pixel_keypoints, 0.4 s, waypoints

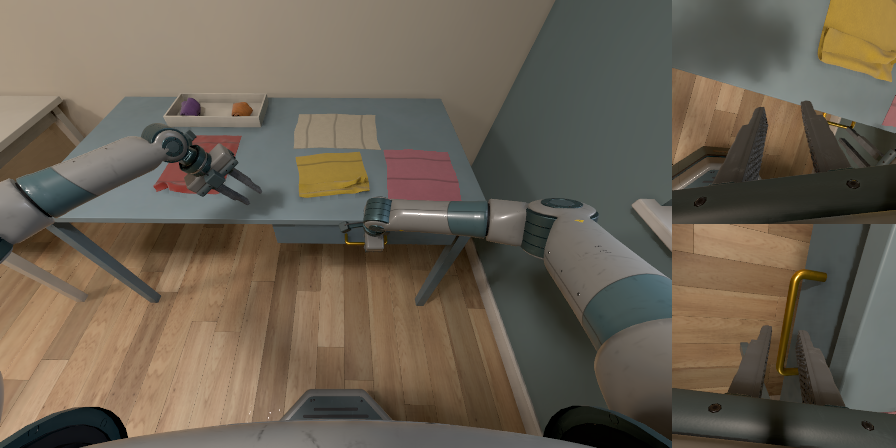R 106 57 902, 0 31 95, -1 -95 31, 28. L -247 -85 788, 44 33 83, 75 -65 -14, 39. Base. Head 0 52. Camera 1521, 0 -61 -79

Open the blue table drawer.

R533516566529540559528520558 L382425500 B500500500
